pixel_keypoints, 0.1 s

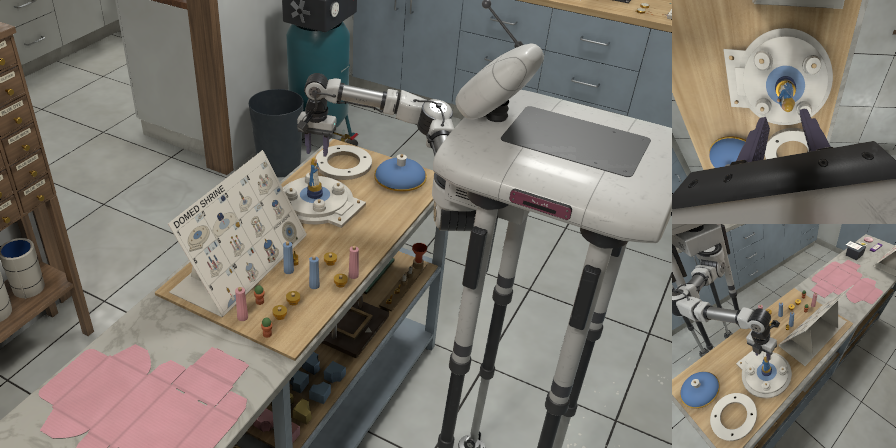R -59 -231 2375, -1 79 62, -96 -17 21, 44. Base. Camera 1477, 0 -79 -61

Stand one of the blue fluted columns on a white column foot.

R486353478496406479477401479
